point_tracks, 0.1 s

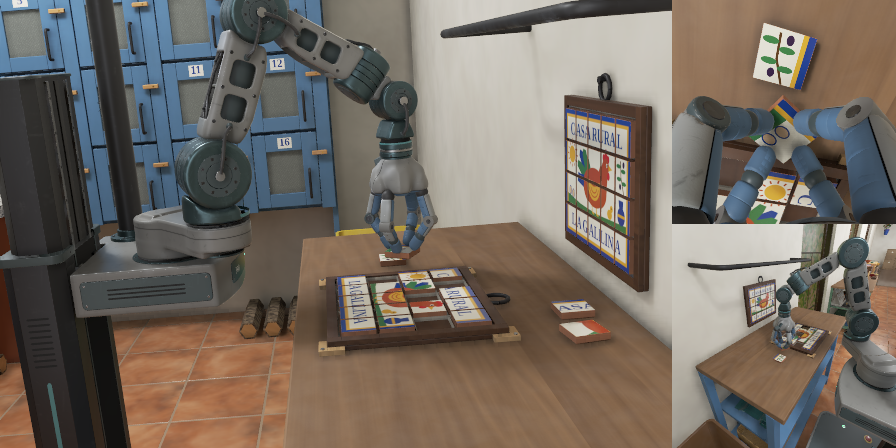R 124 32 1364, 8 97 22, 86 4 -50, 30, tips 0 -26 156, 25 0 156, 0 24 156, -24 0 156. Base. Camera 1224, -8 -97 -22
0: (397.1, 176.9, 1.337)
1: (389.2, 239.5, 1.377)
2: (413.6, 240.9, 1.352)
3: (0.000, -0.026, 0.156)
4: (0.025, 0.000, 0.156)
5: (0.000, 0.024, 0.156)
6: (-0.024, 0.000, 0.156)
base: (0.000, 0.000, 0.000)

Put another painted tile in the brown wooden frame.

0: (385.6, 183.6, 1.285)
1: (380.0, 249.7, 1.315)
2: (399.5, 249.2, 1.307)
3: (0.000, -0.016, 0.152)
4: (0.010, 0.000, 0.149)
5: (0.000, 0.009, 0.149)
6: (-0.009, 0.000, 0.149)
